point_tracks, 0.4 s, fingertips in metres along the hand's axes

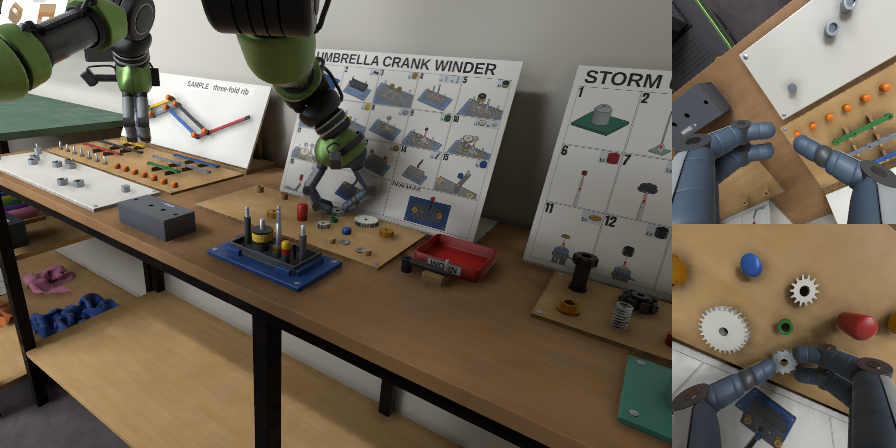R 3 -23 841, -4 93 37, -100 -5 1, 16, tips 0 -16 129, 12 17 132, -12 17 131. L -368 -157 865, -5 93 37, -30 -36 88, 17, tips 0 18 129, 12 -17 131, -12 -17 131. Base. Camera 302, 5 -93 -37
0: (339.6, 146.1, 0.797)
1: (346.3, 211.2, 0.841)
2: (326.7, 210.2, 0.841)
3 thumb: (0.000, -0.016, 0.129)
4 index: (0.012, 0.017, 0.132)
5 middle: (-0.012, 0.017, 0.131)
10: (133.3, 73.6, 0.821)
11: (141.2, 138.2, 0.882)
12: (139.7, 142.2, 0.849)
13 thumb: (0.000, 0.018, 0.129)
14 index: (0.012, -0.017, 0.131)
15 middle: (-0.012, -0.017, 0.131)
base: (0.000, 0.000, 0.000)

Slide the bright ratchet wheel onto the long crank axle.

0: (340.1, 140.3, 0.792)
1: (342.0, 205.8, 0.837)
2: (330.9, 205.3, 0.836)
3 thumb: (0.000, -0.015, 0.128)
4 index: (0.012, 0.014, 0.130)
5 middle: (-0.012, 0.013, 0.130)
10: (133.5, 73.7, 0.821)
11: (141.4, 138.3, 0.881)
12: (139.9, 142.2, 0.849)
13 thumb: (0.000, 0.017, 0.130)
